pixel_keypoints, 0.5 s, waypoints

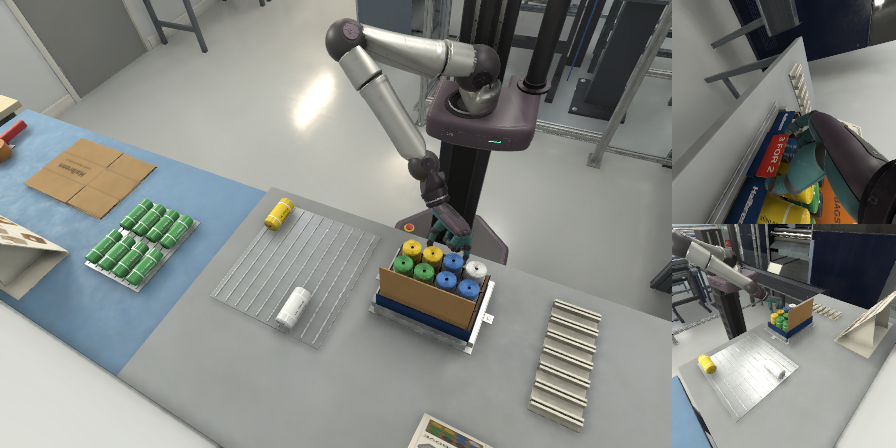R 283 78 1047, -18 91 36, 88 32 -36, 50, tips 15 3 124, 15 93 125, 7 45 63, -10 42 56, -22 42 51. Base. Camera 955, -11 -62 -78

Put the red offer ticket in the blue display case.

R622481503598539500619551506t500510501i500489501m500500500r500499500l500500500 B500500500
